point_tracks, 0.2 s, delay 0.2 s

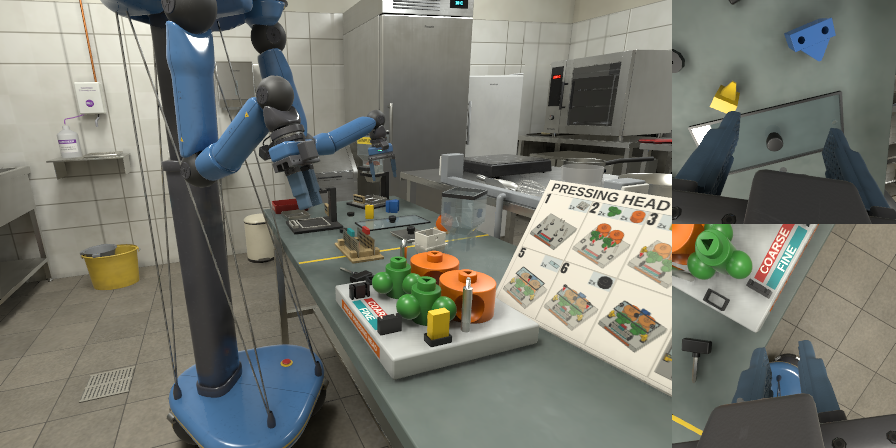R -54 -46 799, 31 95 7, -53 23 -82, 26. L 195 -195 1581, 18 93 31, 98 -16 -10, 74. Base. Camera 1208, -3 -96 -28
0: (290.3, 143.9, 0.791)
1: (315.2, 198.4, 0.818)
2: (302.1, 202.5, 0.780)
10: (378.7, 145.3, 1.544)
11: (394.7, 172.7, 1.576)
12: (371.7, 176.8, 1.586)
base: (0.000, 0.000, 0.000)

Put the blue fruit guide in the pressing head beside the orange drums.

0: (290.4, 144.0, 0.791)
1: (315.3, 198.4, 0.818)
2: (302.1, 202.5, 0.780)
10: (385.3, 150.3, 1.591)
11: (398.0, 177.5, 1.635)
12: (376.8, 180.9, 1.618)
